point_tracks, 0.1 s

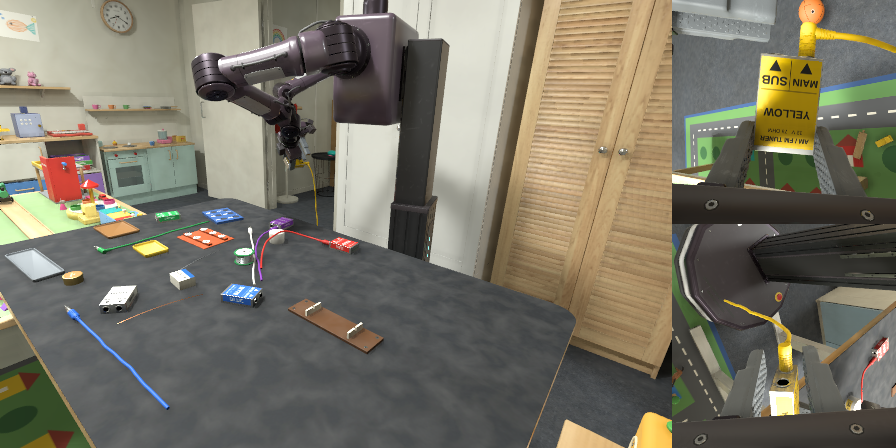R -123 -275 1463, 39 90 -22, 51 -41 -76, 28. L -180 -237 1399, -15 43 89, 45 83 -33, 44. Base. Camera 402, 3 -94 -33
0: (293.1, 128.5, 1.489)
1: (301.4, 157.1, 1.481)
2: (306.8, 150.4, 1.444)
10: (288.9, 140.8, 1.292)
11: (291.3, 167.3, 1.389)
12: (284.4, 154.2, 1.410)
base: (0.000, 0.000, 0.000)

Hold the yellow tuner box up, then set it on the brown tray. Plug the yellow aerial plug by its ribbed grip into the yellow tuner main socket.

0: (293.1, 128.5, 1.489)
1: (301.4, 157.1, 1.481)
2: (306.8, 150.5, 1.444)
10: (288.9, 140.8, 1.292)
11: (290.7, 166.2, 1.390)
12: (284.9, 155.1, 1.408)
